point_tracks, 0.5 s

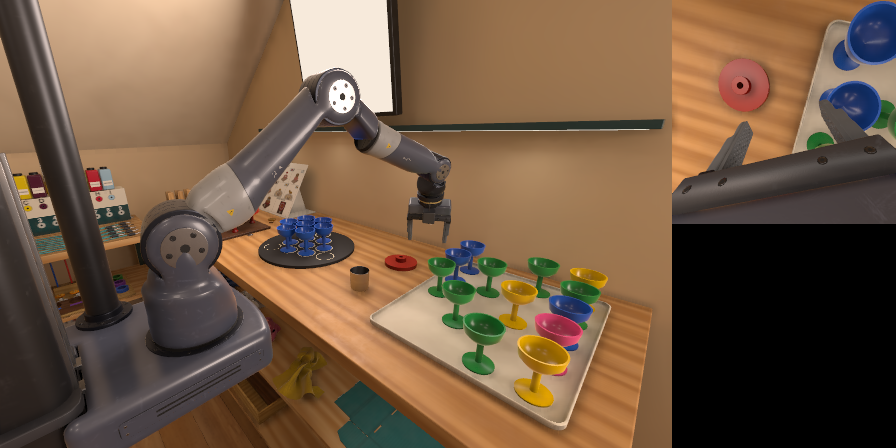R 270 38 896, 11 82 57, 95 8 -29, 87. Base. Camera 445, -2 -95 -30
0: (428.9, 200.9, 0.828)
1: (407.6, 234.1, 0.911)
2: (445.1, 237.3, 0.881)
base: (0.000, 0.000, 0.000)

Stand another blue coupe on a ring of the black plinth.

0: (464.8, 205.8, 0.790)
1: (438.2, 239.4, 0.874)
2: (477.8, 241.8, 0.851)
